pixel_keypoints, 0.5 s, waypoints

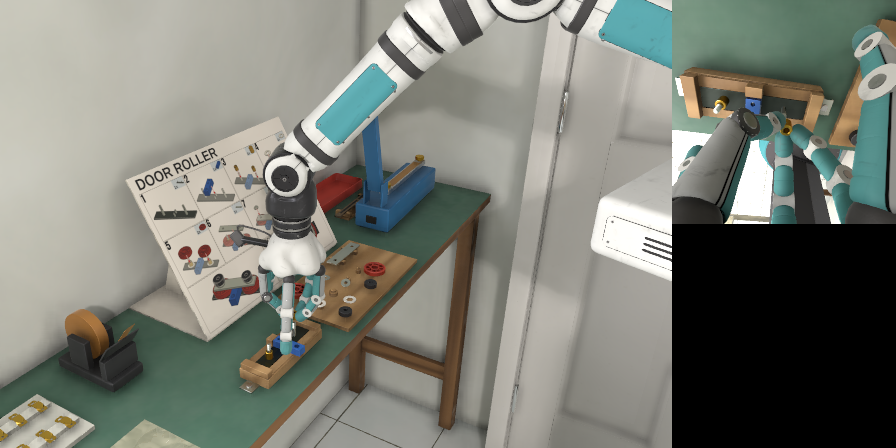R -69 145 1070, -1 90 44, 97 -10 22, 7, tips 0 -11 147, 90 -30 144, 8 11 147, -6 8 146, -90 -30 145. Camera 665, 1 -90 -44

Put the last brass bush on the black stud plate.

R456540500451636501464634499t500506497i501500500m496493497r502497498l500500500
